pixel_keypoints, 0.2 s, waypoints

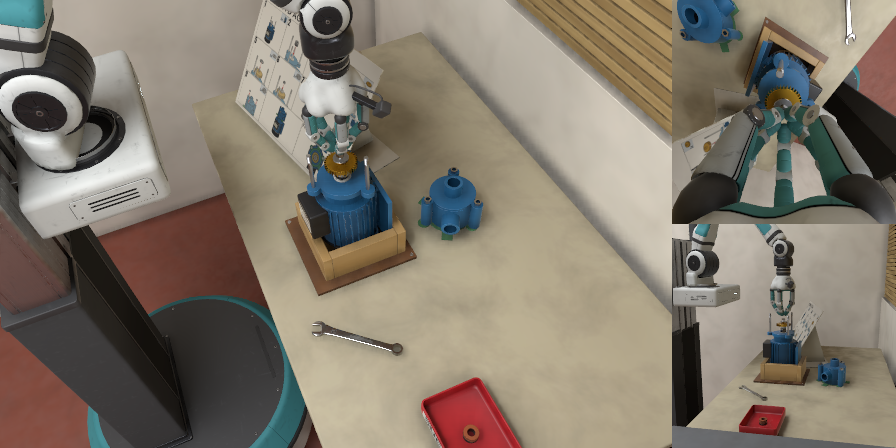R 3 -140 995, 8 62 78, -99 -2 11, 8, tips 0 -12 147, 12 -4 147, 7 10 147, -7 10 147, -12 -4 148. Base. Camera 973, -8 -62 -78

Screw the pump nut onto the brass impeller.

R497304516509388514496386515t500501499i498500499m499500499r501499500l501500499 B500500500
